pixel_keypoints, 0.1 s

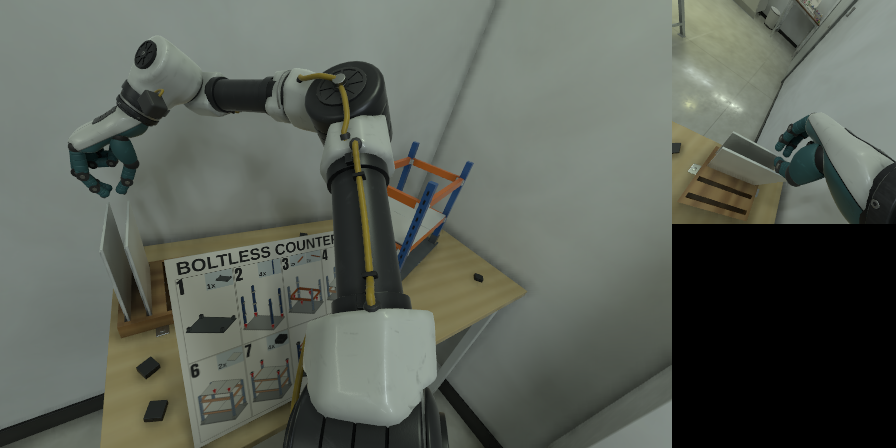R -387 -63 470, -20 81 55, -88 9 -46, 6, tips 16 37 122, 23 59 124, 6 58 123, -10 40 65, -21 39 59. Base. Head -76 29. Camera 555, 20 -83 -53

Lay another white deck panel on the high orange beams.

R265354527293457518279457526t501506498i499497499m500497499r500500499l500500499 B500500500
